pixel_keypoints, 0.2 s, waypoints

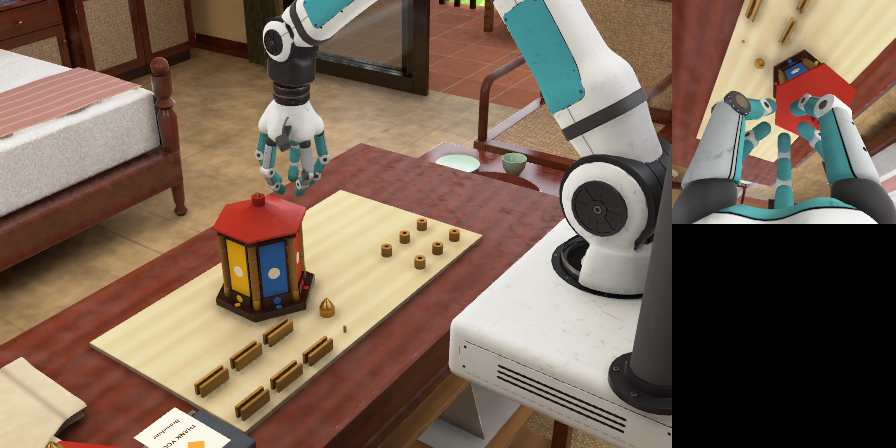R -76 -73 1395, -3 86 51, -52 -45 72, 37, tips 0 -28 147, 24 -8 146, 15 21 146, -15 21 146, -24 -8 146. Base. Camera 875, -4 -87 -49

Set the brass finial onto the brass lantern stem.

R462343496475449500449431494t500500500i502499501m501502501r499502501l498499501 B500500500
